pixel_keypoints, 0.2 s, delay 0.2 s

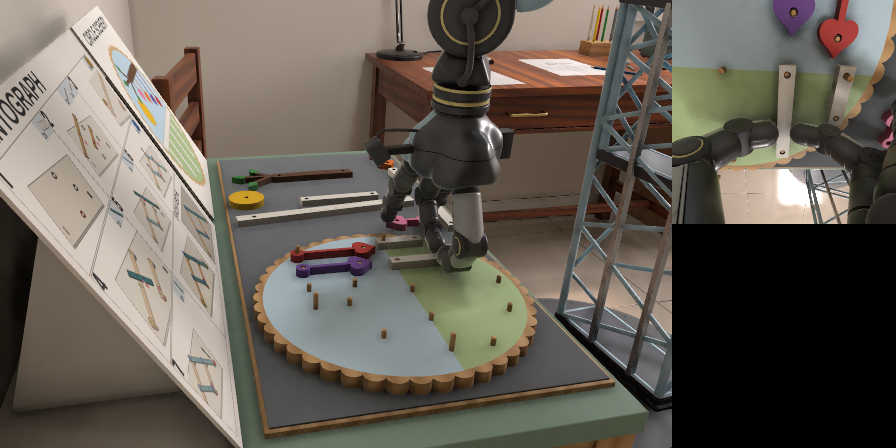R 124 37 725, -3 89 45, -23 -45 86, 10, tips 0 -18 157, 30 113 167, 0 16 160, -30 118 163. Camera 1123, 2 -91 -42

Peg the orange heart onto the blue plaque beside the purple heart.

R617334506605490501599476497t500502499i500507495m500496498r500504497
